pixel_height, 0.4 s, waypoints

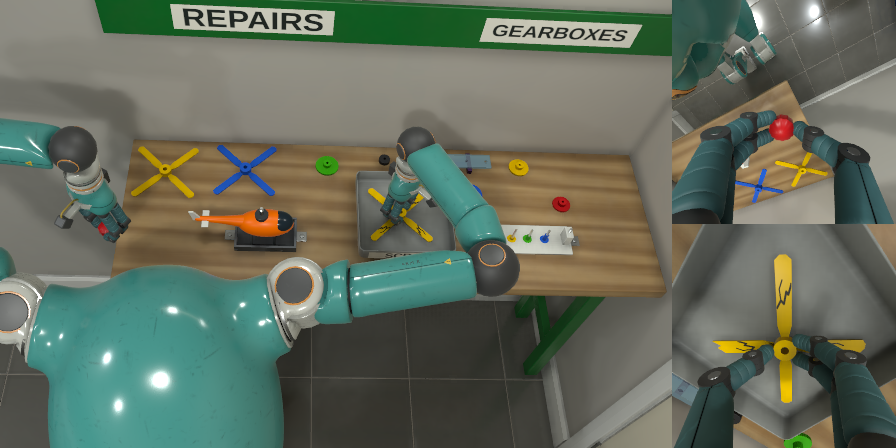R 233 1318 849, 2 100 2, -67 3 -74, 19, tips 0 -20 146, 12 17 147, -12 16 147. L -348 1166 692, 0 100 0, -87 0 50, 17, tips 0 17 144, 12 -16 146, -12 -17 146. Base. Camera 1342, 6 85 52, 100 -7 0

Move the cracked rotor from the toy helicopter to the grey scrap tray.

R401205040500500500514t500493500i500508500m500508500 L103225176500500500485t500474487i500520492m500523490 B500500500
